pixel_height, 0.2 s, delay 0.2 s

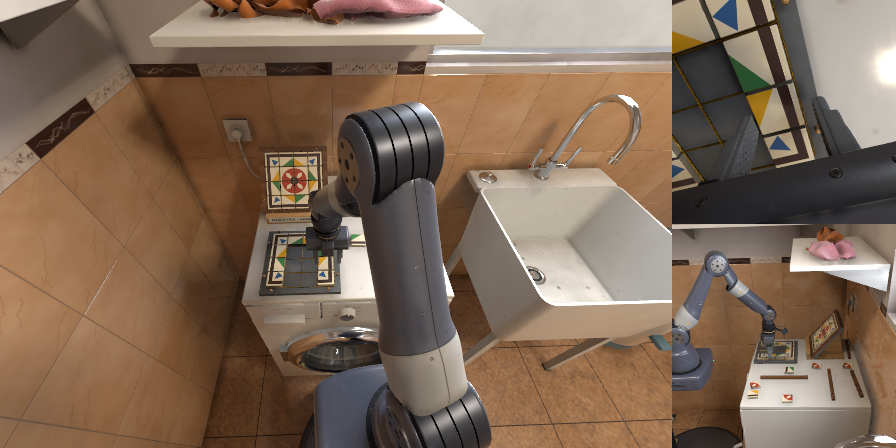R -22 663 454, 0 100 0, 100 0 4, 53. Base. Camera 711, 0 75 66, 100 0 0

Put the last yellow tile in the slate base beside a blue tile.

R361261057500495500503 B500500500
